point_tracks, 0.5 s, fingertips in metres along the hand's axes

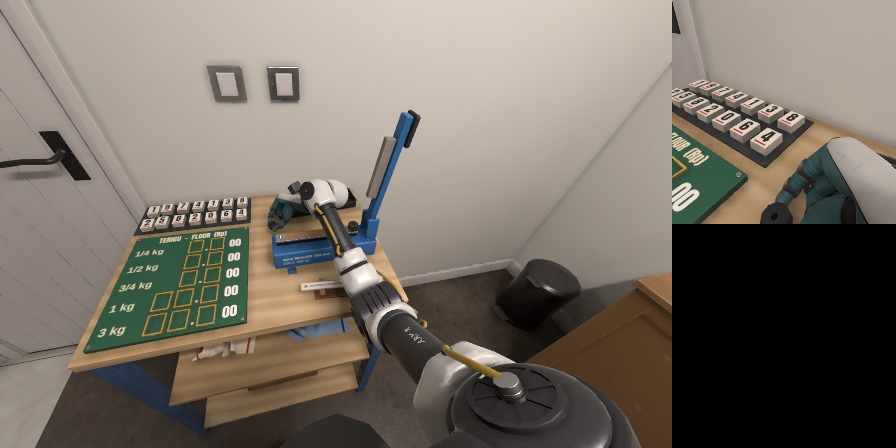R -192 -2 759, -59 75 30, -54 -64 55, 12, tips 15 27 124, 16 65 125, 6 45 63, -10 43 56, -22 42 51. Base. Head -35 37. Camera 555, 5 -74 -67
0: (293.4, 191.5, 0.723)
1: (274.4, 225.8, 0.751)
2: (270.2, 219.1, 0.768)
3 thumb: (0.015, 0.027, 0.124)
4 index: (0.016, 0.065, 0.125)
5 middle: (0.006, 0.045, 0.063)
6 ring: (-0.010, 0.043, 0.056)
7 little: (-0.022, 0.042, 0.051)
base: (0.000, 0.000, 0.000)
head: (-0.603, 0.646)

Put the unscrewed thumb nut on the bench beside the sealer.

0: (296.8, 196.2, 0.741)
1: (273.2, 226.8, 0.760)
2: (271.3, 222.8, 0.773)
3 thumb: (0.016, 0.041, 0.120)
4 index: (0.018, 0.052, 0.122)
5 middle: (0.006, 0.044, 0.063)
7 little: (-0.021, 0.041, 0.051)
